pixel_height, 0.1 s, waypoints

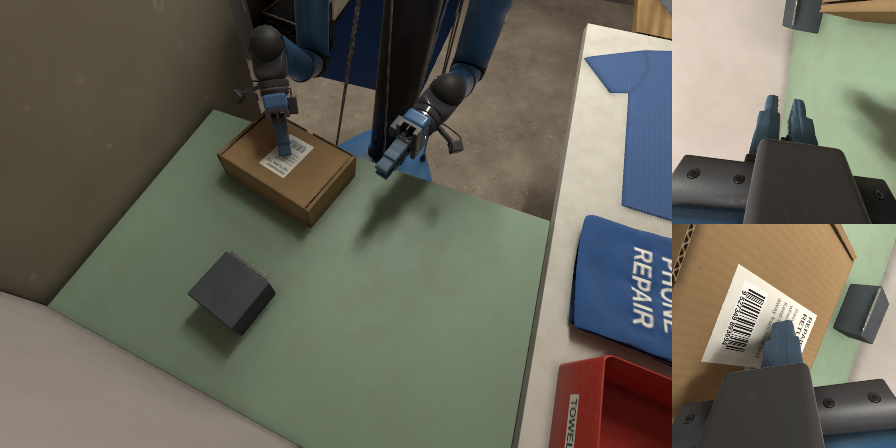R -135 608 520, 11 72 -68, 11 -69 -72, 0. L 85 552 420, -63 21 -75, 13 98 16, 13. Base. Camera 702, -2 88 47, 100 2 0

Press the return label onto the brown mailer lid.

R284150094500500500501 L383168150 B499500500
